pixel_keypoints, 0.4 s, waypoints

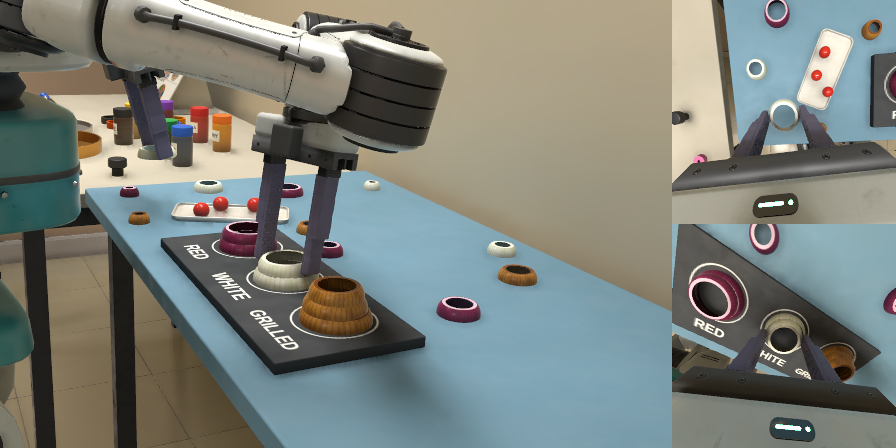R -59 39 961, -16 97 16, 77 22 -59, 66. L -289 -125 1273, 16 90 42, 52 28 -80, 56. Camera 361, 5 -96 -29

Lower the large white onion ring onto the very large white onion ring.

R466402500420531505482563494 L302275500328390502313376499
